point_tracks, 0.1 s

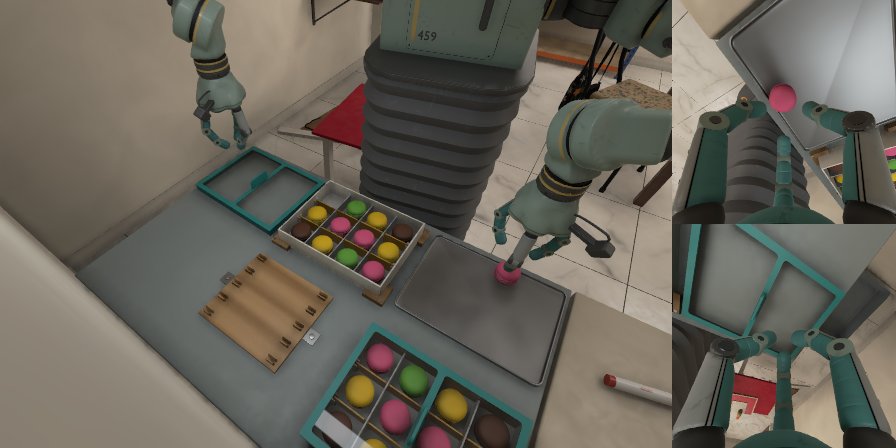R -223 -184 742, 2 66 75, -80 -44 41, 21, tips 0 -19 147, 16 9 146, -16 9 147. L 310 48 583, 2 65 76, -57 62 -53, 48, tips 0 32 146, 27 -16 147, -28 -16 147. Base. Camera 553, -2 -66 -75
0: (217.9, 86.6, 0.652)
1: (239.6, 142.5, 0.734)
2: (226.8, 136.1, 0.751)
3: (0.000, -0.019, 0.147)
4: (0.016, 0.009, 0.146)
5: (-0.016, 0.009, 0.147)
10: (547.3, 201.8, 0.492)
11: (509.4, 264.4, 0.565)
12: (521.0, 237.9, 0.601)
13: (0.000, 0.032, 0.146)
14: (0.027, -0.016, 0.147)
15: (-0.028, -0.016, 0.147)
base: (0.000, 0.000, 0.000)

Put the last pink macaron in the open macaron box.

0: (217.7, 86.7, 0.652)
1: (239.5, 142.6, 0.734)
2: (226.7, 136.2, 0.751)
4: (0.017, 0.009, 0.147)
5: (-0.017, 0.009, 0.147)
10: (552.2, 209.4, 0.496)
11: (514.1, 270.7, 0.568)
12: (525.4, 243.9, 0.604)
14: (0.027, -0.015, 0.147)
